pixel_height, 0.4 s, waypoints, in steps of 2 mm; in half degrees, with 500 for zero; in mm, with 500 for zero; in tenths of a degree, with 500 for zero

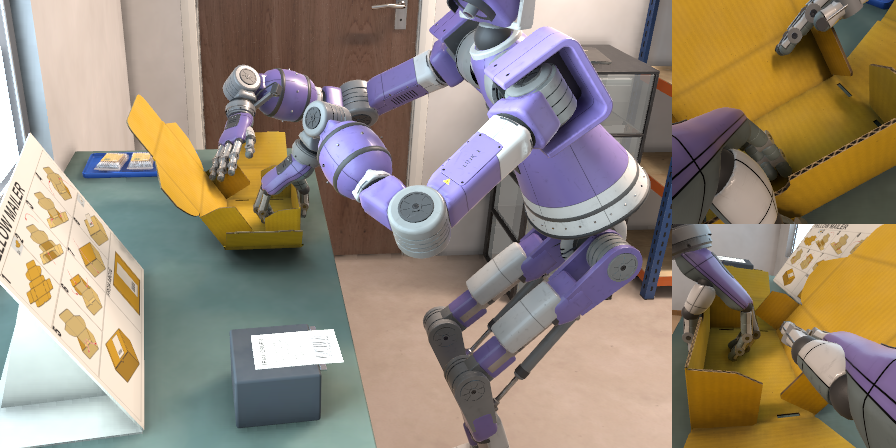R -164 614 1503, 33 90 -28, -38 -15 -91, 30, tips 55 104 74, 26 143 97, 4 153 102, -18 147 96. L -81 639 1362, 15 98 16, 98 -17 11, 43, tips 15 -18 124, 21 -73 125, 5 -79 123, -12 -73 121. Base. Camera 1480, 1 44 90, 100 -2 0

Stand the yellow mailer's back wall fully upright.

R258181425497495517500t500500500i499499501m500500500r500493508 L289219414500500496502t500499500i500498500m499499503r500499500 B500500500
